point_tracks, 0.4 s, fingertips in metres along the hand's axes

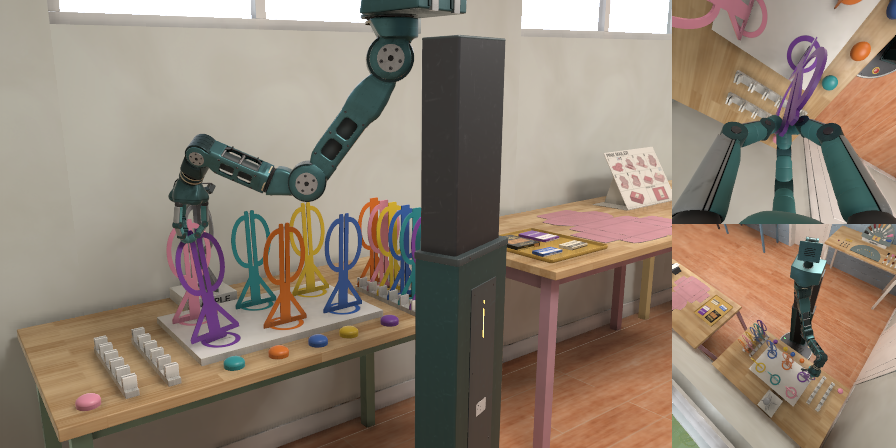R -380 36 1598, -7 98 20, 58 20 -79, 0, tips 0 -11 153, 5 3 149, -6 3 150. Base. Camera 1416, -2 -97 -22
0: (188.1, 190.8, 1.574)
1: (185.3, 236.1, 1.606)
2: (188.3, 237.9, 1.590)
3 thumb: (0.000, -0.011, 0.153)
4 index: (0.005, 0.003, 0.149)
5 middle: (-0.006, 0.003, 0.150)
base: (0.000, 0.000, 0.000)

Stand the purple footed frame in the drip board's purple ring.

0: (217.7, 189.9, 1.610)
1: (204.6, 232.8, 1.640)
2: (211.7, 236.8, 1.604)
3 thumb: (0.000, 0.016, 0.135)
4 index: (-0.020, -0.011, 0.127)
5 middle: (0.021, -0.012, 0.127)
